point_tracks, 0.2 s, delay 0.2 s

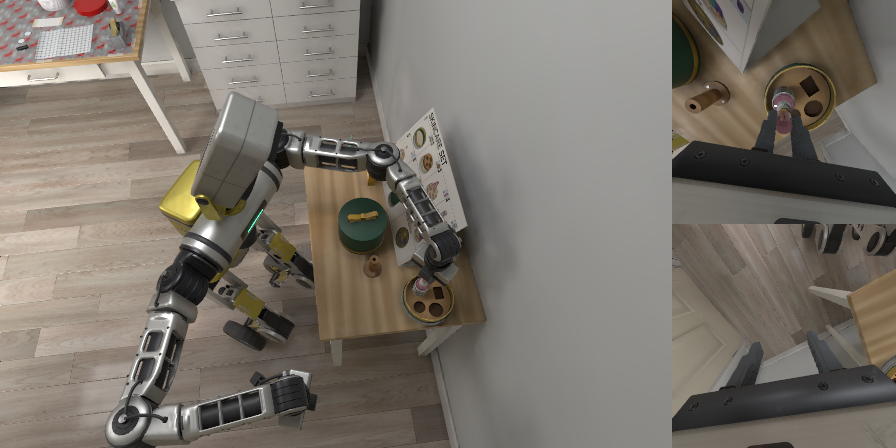R -85 416 923, 1 46 89, 19 -87 45, 62. L 256 149 1111, 1 46 89, 73 60 -32, 20. Base. Camera 1200, -1 -46 -89
0: (293.4, 397.2, 0.816)
1: (294.7, 419.8, 0.905)
2: (302.7, 382.2, 0.941)
10: (435.3, 259.7, 1.005)
11: (431.7, 280.4, 1.105)
12: (420.3, 271.2, 1.118)
base: (0.000, 0.000, 0.000)

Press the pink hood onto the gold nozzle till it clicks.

10: (434.4, 261.3, 1.014)
11: (428.1, 279.4, 1.118)
12: (422.4, 274.8, 1.124)
